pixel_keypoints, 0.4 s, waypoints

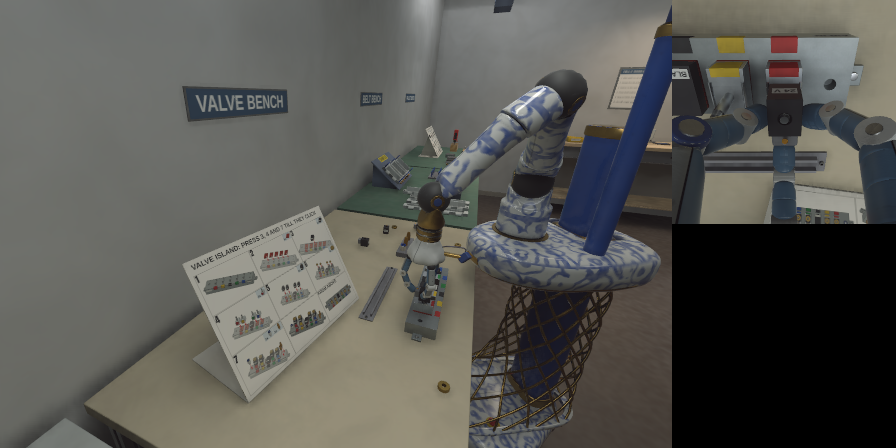R 223 171 822, -1 92 39, -80 22 -55, 25, tips 0 -20 146, 18 11 146, -18 10 146. Base. Camera 565, 1 -92 -38

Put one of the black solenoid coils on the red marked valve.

R588539504589594506576605501t500498500i502500500m499501500 B500500500
